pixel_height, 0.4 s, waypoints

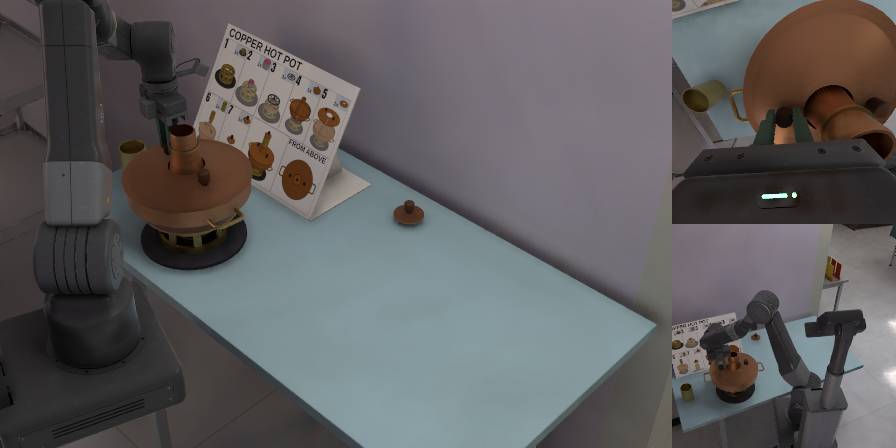R -337 1065 1634, 2 100 -4, 61 -4 -79, 24. Base. Camera 1262, 0 61 79, 100 0 0

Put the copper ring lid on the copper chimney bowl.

R168144196500500500515 B500500500
